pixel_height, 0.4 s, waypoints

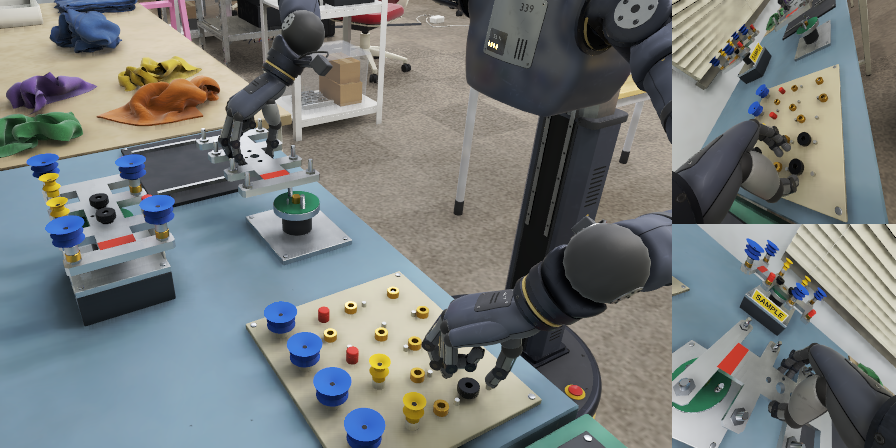R -140 438 954, -2 100 -1, -87 -2 -49, 40, tips 15 19 124, 24 74 126, 6 74 126, -10 42 56, -22 42 51. L 163 506 505, 0 100 0, 90 0 -43, 35, tips 15 -22 124, 24 -72 125, 6 -72 125, -10 -40 66, -21 -39 60. Base. Camera 547, 0 52 85, 100 -1 0

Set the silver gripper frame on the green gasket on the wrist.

R285164114500500500485t503535489i498481495m499482494r500500500l500500500 L470369041500500500501t500500500i500500500m500500500r500500500l500500500 B500500500
